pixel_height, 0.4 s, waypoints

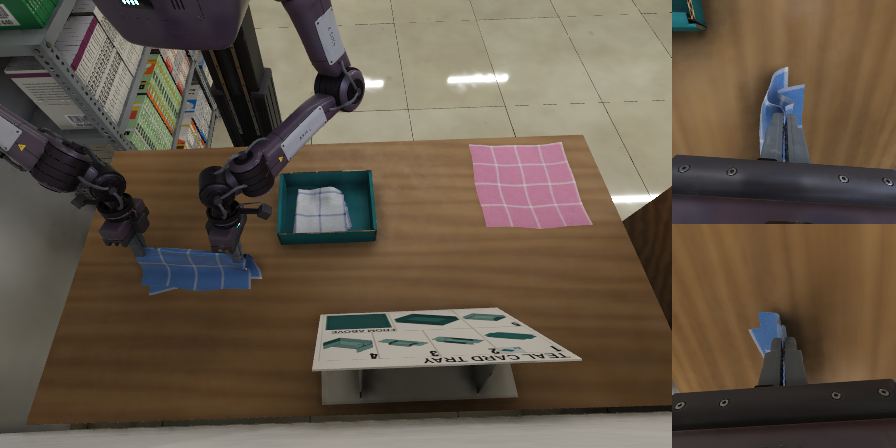R -488 793 355, -3 95 -30, 8 31 95, 2. L -252 793 337, -2 95 -30, -8 -30 -95, 3. Base. Camera 871, -2 88 47, 100 2 0

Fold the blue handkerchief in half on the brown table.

R148243054484500501502 L241249053485501501502 B500501500
